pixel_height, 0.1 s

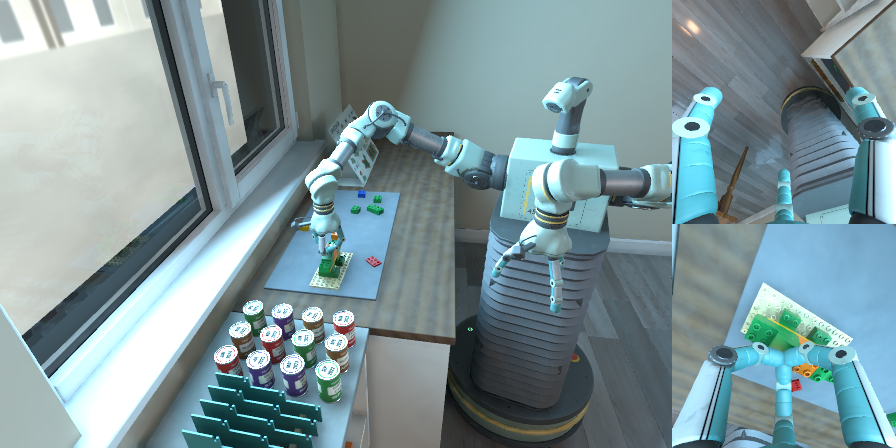R -77 740 1067, -1 100 0, 25 1 97, 0, tips 0 -8 132, 7 3 132, -6 3 132. L 396 601 713, 0 100 0, -89 0 45, 142, tips 0 82 147, 71 -41 147, -71 -41 147. Base. Camera 841, -4 51 86, 100 7 0

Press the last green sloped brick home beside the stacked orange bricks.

R327252098500500499500t500501500i497497498m503498499 L535280240 B500500500
